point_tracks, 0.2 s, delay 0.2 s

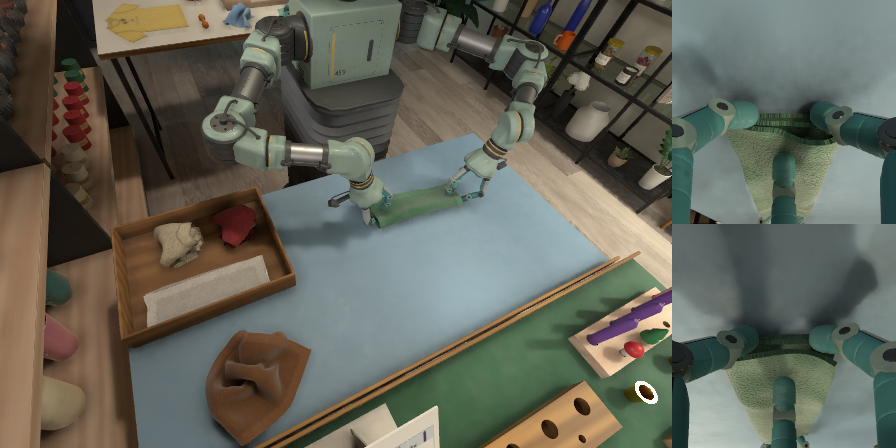R 106 -37 927, 28 47 84, 17 -88 43, 42, tips 0 -29 147, 25 14 147, -25 15 147. L 366 -100 992, -39 63 67, 71 67 -21, 42, tips 0 29 146, 25 -14 146, -25 -14 147. Base. Camera 742, 6 -59 -81
0: (363.5, 186.4, 0.826)
1: (370.9, 219.6, 0.913)
2: (373.5, 200.8, 0.940)
3: (0.000, -0.029, 0.147)
4: (0.025, 0.014, 0.147)
5: (-0.025, 0.015, 0.147)
10: (482.6, 160.3, 0.911)
11: (463.4, 197.0, 0.985)
12: (447.2, 183.7, 0.998)
13: (0.000, 0.029, 0.146)
14: (0.025, -0.014, 0.146)
15: (-0.025, -0.014, 0.147)
base: (0.000, 0.000, 0.000)

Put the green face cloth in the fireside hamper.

0: (363.7, 187.4, 0.829)
1: (371.0, 220.4, 0.916)
2: (373.7, 201.5, 0.943)
3: (0.000, -0.028, 0.147)
4: (0.025, 0.015, 0.147)
5: (-0.026, 0.014, 0.147)
10: (481.2, 162.0, 0.915)
11: (462.2, 198.4, 0.989)
12: (446.0, 185.2, 1.002)
13: (0.000, 0.030, 0.146)
15: (-0.025, -0.014, 0.146)
